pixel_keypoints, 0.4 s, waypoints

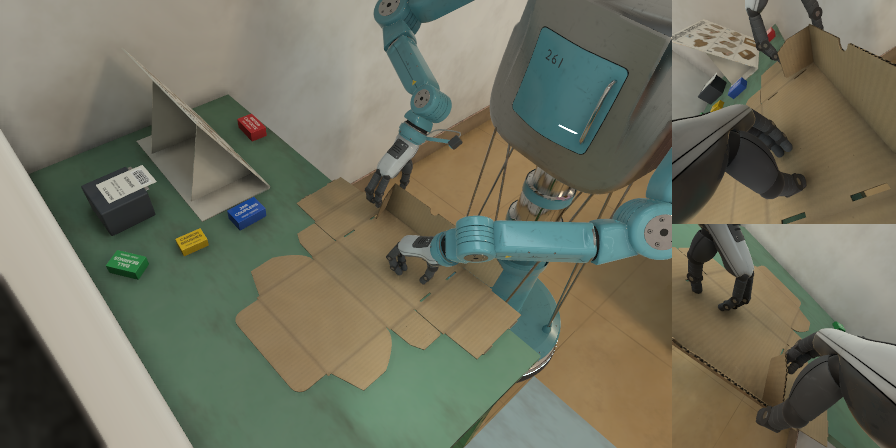R 125 -70 1125, -4 68 73, -78 44 -45, 63, tips 15 8 124, 21 86 126, 4 85 125. L 163 104 1033, -2 68 74, 81 44 -38, 35, tips 15 -20 124, 21 -69 125, 4 -71 125. Base. Camera 849, 2 -67 -74

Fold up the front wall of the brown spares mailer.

R557399497561452493535468498t500501500i500499500m500500500 L584523510586585511566569508t500497500i500497501m500499500
